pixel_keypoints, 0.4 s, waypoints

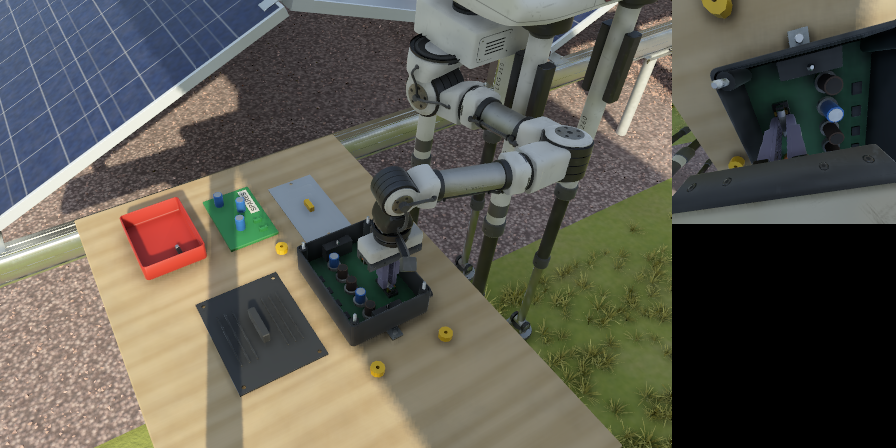R 98 106 1140, 0 71 70, -87 34 -34, 9. Base. Camera 914, 0 -71 -70

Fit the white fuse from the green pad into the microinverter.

R553522507554584506545589508 B500500500
